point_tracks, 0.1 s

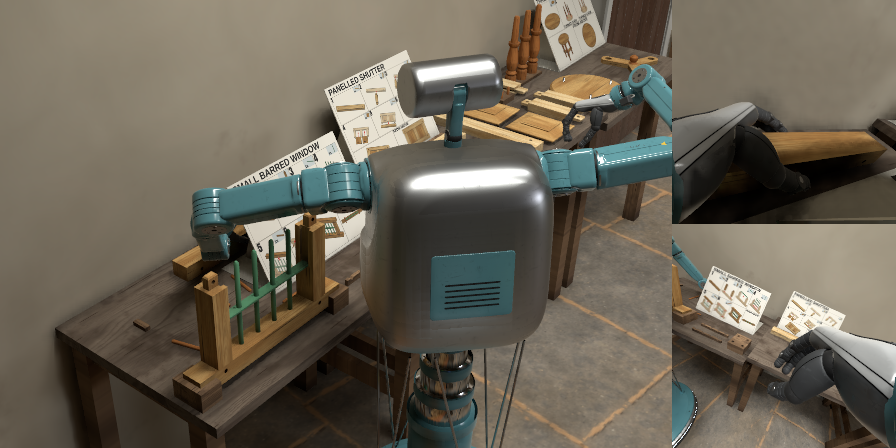R 609 -215 2338, -31 89 33, -73 -44 52, 23, tips 15 28 125, 24 66 125, 6 66 125. L -278 31 2544, 54 11 84, 77 33 -54, 70, tips 16 -3 125, 21 -88 125, 4 -89 125. Base. Camera 1387, 0 -85 -52
0: (593.6, 94.1, 2.299)
1: (582.2, 141.8, 2.327)
2: (567.4, 135.1, 2.350)
3: (0.015, 0.028, 0.125)
4: (0.024, 0.066, 0.125)
5: (0.006, 0.066, 0.125)
10: (206.3, 229.9, 2.444)
11: (246.4, 239.9, 2.520)
12: (223.0, 228.8, 2.569)
13: (0.016, -0.003, 0.125)
14: (0.021, -0.088, 0.125)
15: (0.004, -0.089, 0.125)
base: (0.000, 0.000, 0.000)

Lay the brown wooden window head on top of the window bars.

3: (0.015, 0.027, 0.125)
10: (206.2, 229.9, 2.444)
11: (245.5, 239.5, 2.522)
12: (223.8, 229.2, 2.567)
13: (0.015, -0.006, 0.125)
14: (0.021, -0.083, 0.125)
15: (0.004, -0.084, 0.125)
